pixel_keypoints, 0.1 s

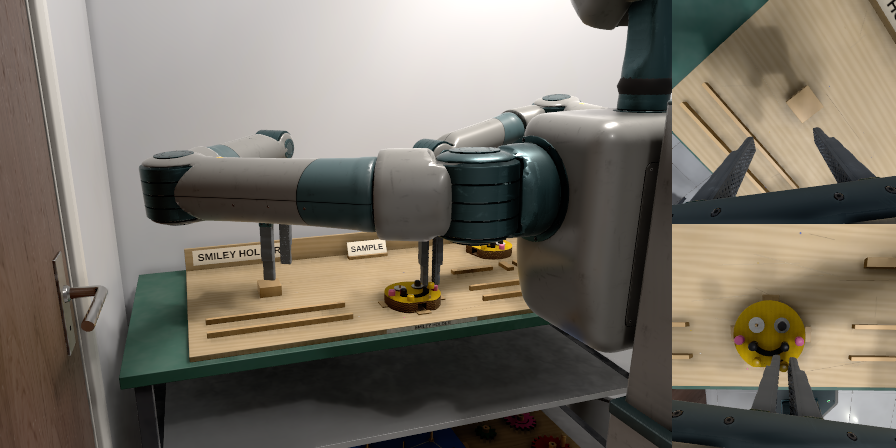R 200 115 1171, 2 96 27, 99 -6 12, 13. L -126 92 1199, 1 96 28, 26 -27 93, 90. Base. Camera 1334, -1 -96 -28

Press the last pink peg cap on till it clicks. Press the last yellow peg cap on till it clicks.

R592506502586586502595585501 L440482500450549500433575500 B500500500
